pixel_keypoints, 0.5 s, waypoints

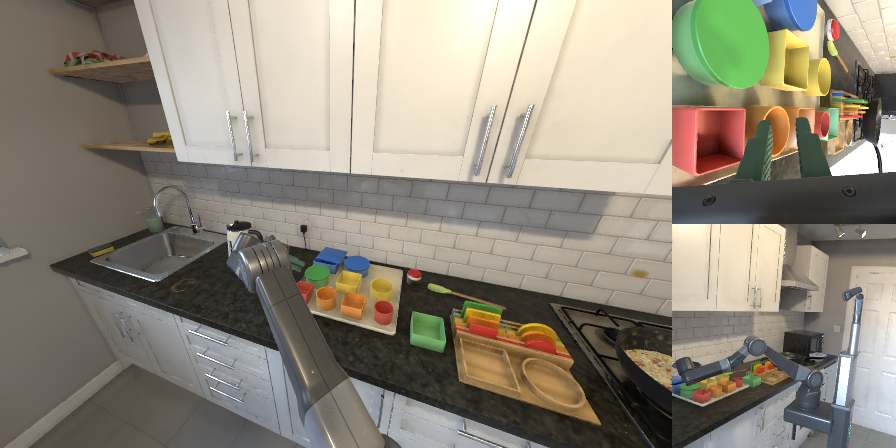R -146 171 905, 85 44 29, 52 -76 -38, 20. Base. Camera 691, 0 -91 -40

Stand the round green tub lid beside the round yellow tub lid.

R429558544456571548458558553 B500500500
